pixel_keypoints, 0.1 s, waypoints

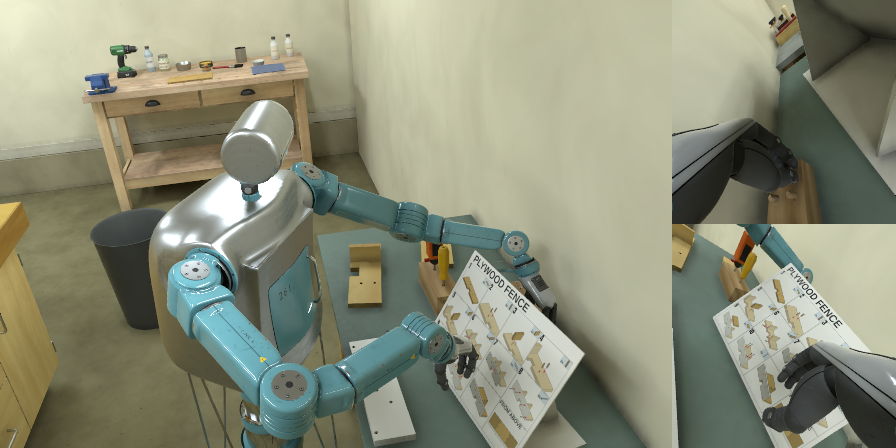R 249 323 1250, 12 86 50, 74 -41 53, 40, tips 15 19 124, 21 74 125, 4 75 125. L 524 262 1539, 8 88 47, -54 -36 76, 0, tips 15 -39 125, 24 -53 125, 7 -52 125. Base. Camera 1055, -8 -88 -47

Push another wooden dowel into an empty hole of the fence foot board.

R615662500608738501624716499t500500500i500500501m500499500 L704576492696631492703637492t500497500i500501500m500501500 B500500500
